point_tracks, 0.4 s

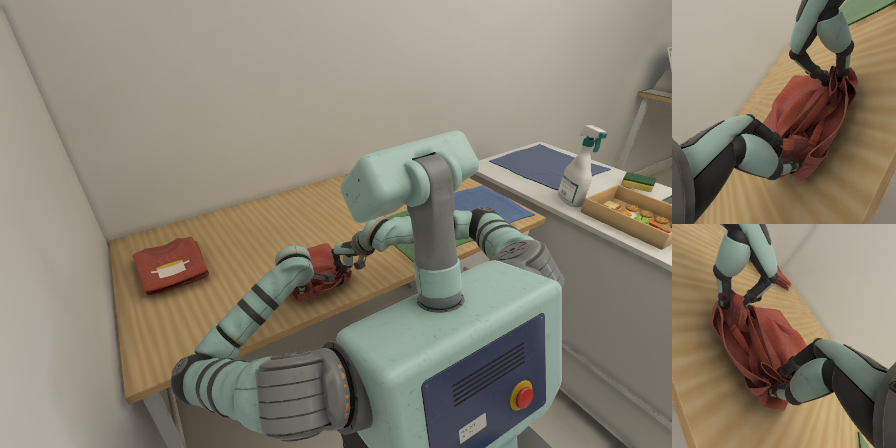R 16 130 1086, -3 80 59, -78 -39 49, 1, tips 13 30 105, 18 44 106, 1 44 105. L -93 170 1033, 2 79 62, 19 60 -77, 0, tips 14 -31 105, 18 -43 106, 6 -42 105. Base. Camera 1523, -4 -84 -55
0: (342.8, 236.0, 1.015)
1: (343.9, 271.7, 1.081)
2: (337.8, 268.2, 1.092)
3: (0.013, 0.030, 0.105)
4: (0.018, 0.044, 0.106)
5: (0.001, 0.044, 0.105)
10: (296.0, 253.9, 0.959)
11: (300.2, 290.3, 1.025)
12: (299.3, 284.7, 1.041)
13: (0.014, -0.031, 0.105)
14: (0.018, -0.043, 0.106)
15: (0.006, -0.042, 0.105)
base: (0.000, 0.000, 0.000)

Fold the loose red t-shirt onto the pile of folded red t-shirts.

0: (344.6, 221.9, 0.995)
1: (341.4, 256.9, 1.069)
2: (335.7, 253.1, 1.077)
3: (0.017, 0.067, 0.085)
4: (0.015, 0.019, 0.092)
5: (0.004, 0.032, 0.098)
10: (292.1, 240.9, 0.934)
11: (296.1, 275.1, 1.012)
12: (295.2, 269.1, 1.026)
13: (0.018, -0.067, 0.085)
14: (0.016, -0.020, 0.093)
15: (0.004, -0.032, 0.099)
